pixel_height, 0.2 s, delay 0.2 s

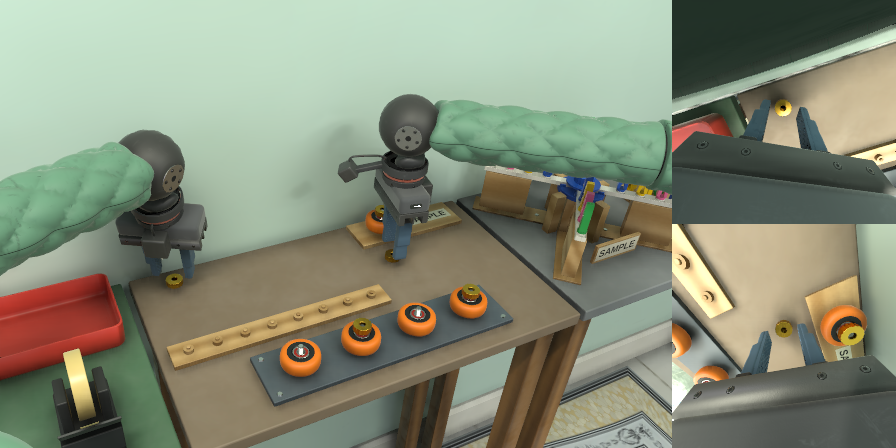R 129 631 853, 0 100 0, -29 0 96, 38. L -207 630 765, 1 97 24, 100 0 -6, 38. Camera 667, 3 57 82, 100 -6 0

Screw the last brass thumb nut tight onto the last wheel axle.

R393242035500500500500 L172268035501499500500
